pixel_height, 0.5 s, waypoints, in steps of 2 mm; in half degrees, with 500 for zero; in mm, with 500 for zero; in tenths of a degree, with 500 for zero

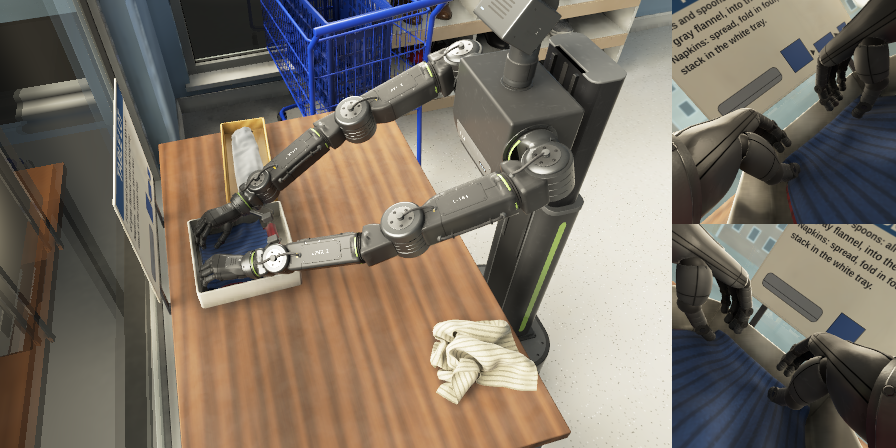R -356 1064 912, -41 84 -35, -76 -53 -39, 24, tips 13 21 104, 18 58 105, 3 58 105, -10 58 102, -23 60 92. L -330 1063 813, -53 84 11, 85 53 2, 24, tips 13 -21 105, 17 -57 105, 3 -58 106, -11 -58 102, -23 -60 92. Base. Camera 1906, -2 74 68, 100 3 0

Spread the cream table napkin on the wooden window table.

R209222459500500500501t500499501i500500500m500501500r500500500l499500500 L214254460500500500501t500500500i500500500m500500500r500500500l501500500 B500500500
